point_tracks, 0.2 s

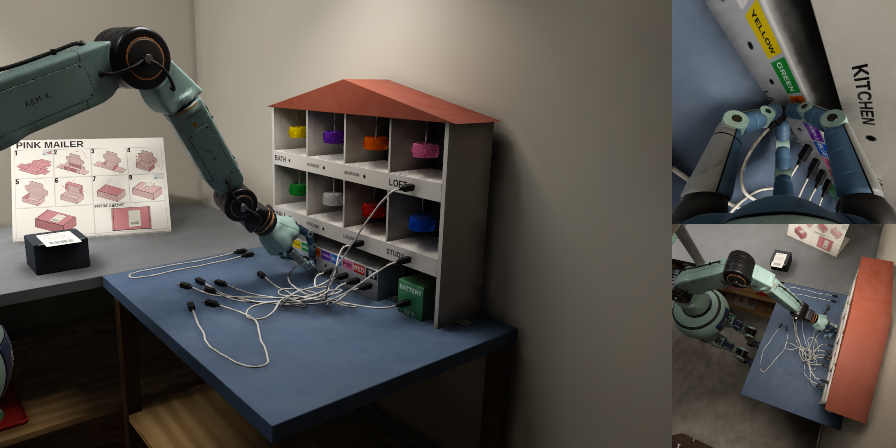R -64 79 1375, 57 52 64, 81 -26 -52, 9, tips 0 -11 147, 10 5 145, -14 6 144. Base. Camera 454, 1 -97 -24
0: (274.9, 230.9, 1.299)
1: (302.9, 258.4, 1.383)
2: (312.6, 255.6, 1.367)
3: (0.000, -0.011, 0.147)
4: (0.010, 0.005, 0.145)
5: (-0.014, 0.006, 0.144)
base: (0.000, 0.000, 0.000)

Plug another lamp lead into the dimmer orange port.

0: (278.2, 229.5, 1.308)
1: (307.7, 257.0, 1.388)
2: (315.7, 254.7, 1.374)
3: (0.000, 0.004, 0.139)
4: (0.019, 0.012, 0.149)
5: (0.001, -0.006, 0.134)
